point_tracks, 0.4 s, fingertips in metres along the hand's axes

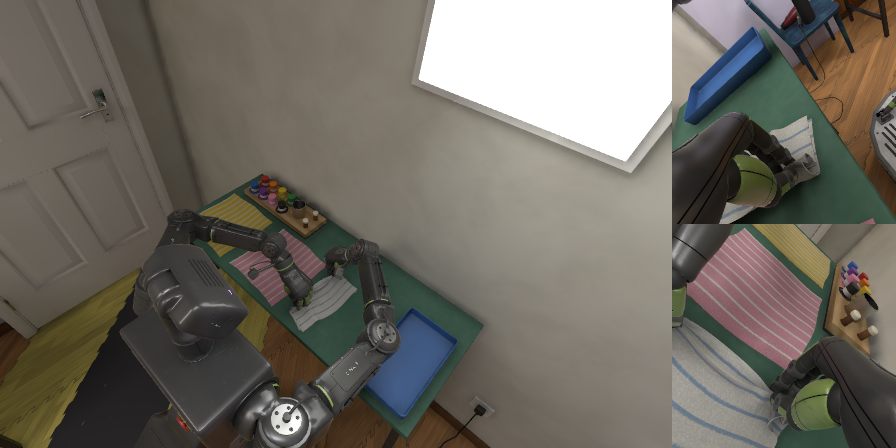R -7 172 1288, -5 69 72, -74 -51 43, 0, tips 18 45 122, 23 57 127, 4 52 125, -13 47 122, -28 49 109. L -127 260 1195, -4 69 72, -75 -50 44, 0, tips 18 -45 122, 21 -60 128, 4 -53 124, -13 -48 122, -27 -49 109. Base. Camera 1076, 5 -69 -72
0: (334.8, 250.1, 1.201)
1: (335.1, 273.5, 1.284)
2: (330.9, 270.3, 1.292)
3 thumb: (0.018, 0.045, 0.122)
4 index: (0.023, 0.057, 0.127)
5 middle: (0.004, 0.052, 0.125)
6 ring: (-0.013, 0.047, 0.122)
7 little: (-0.028, 0.049, 0.109)
10: (294.5, 281.4, 1.109)
11: (293.9, 300.7, 1.200)
12: (298.2, 304.4, 1.191)
13 thumb: (0.018, -0.045, 0.122)
14 index: (0.021, -0.060, 0.128)
15 middle: (0.004, -0.053, 0.124)
16 ring: (-0.013, -0.048, 0.122)
17 little: (-0.027, -0.049, 0.109)
base: (0.000, 0.000, 0.000)

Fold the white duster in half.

0: (334.5, 250.1, 1.203)
1: (334.8, 273.4, 1.286)
2: (330.6, 270.2, 1.294)
3 thumb: (0.018, 0.058, 0.117)
4 index: (0.019, 0.038, 0.120)
5 middle: (0.005, 0.048, 0.123)
10: (294.1, 281.5, 1.111)
11: (293.5, 300.8, 1.202)
12: (297.8, 304.4, 1.193)
13 thumb: (0.018, -0.058, 0.116)
14 index: (0.020, -0.040, 0.120)
15 middle: (0.005, -0.051, 0.122)
16 ring: (-0.013, -0.049, 0.122)
